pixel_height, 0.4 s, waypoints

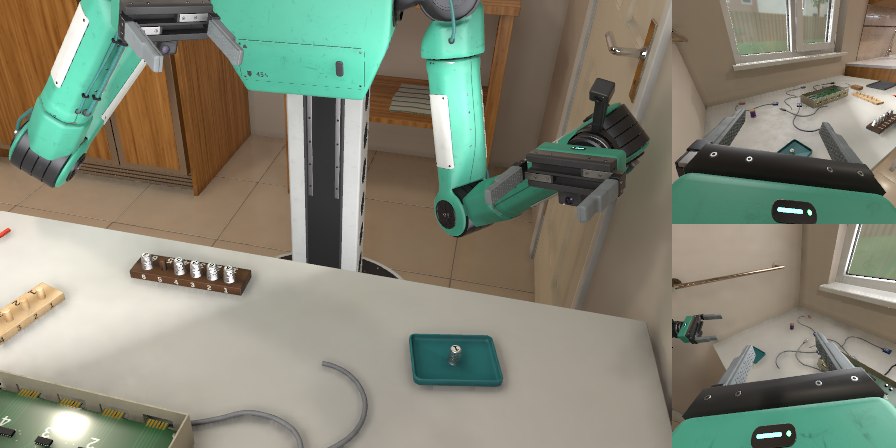R -158 236 685, 56 26 -79, -79 -13 -60, 90. L 246 385 614, -69 7 -72, -68 25 69, 110. Camera 584, 1 56 83, 100 -1 0

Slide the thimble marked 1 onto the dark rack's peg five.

R272094314521497515485 L533191200500500500500
